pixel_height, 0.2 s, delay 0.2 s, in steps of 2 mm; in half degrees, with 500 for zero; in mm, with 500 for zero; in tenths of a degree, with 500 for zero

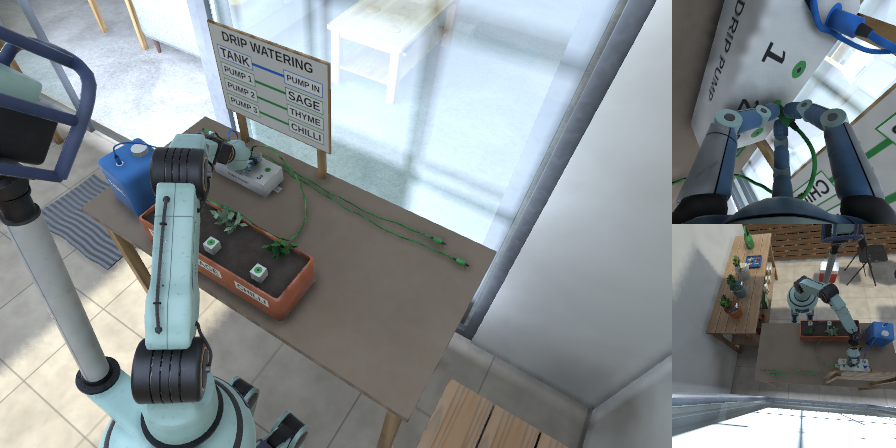R -269 991 1086, 33 72 62, 36 -70 62, 10, tips 0 -14 145, 11 2 144, -13 3 145. Base. Camera 1855, 0 77 64, 100 0 0

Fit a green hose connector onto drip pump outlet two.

R252157434495500502505t500498500i502501500m498501500 B500500500
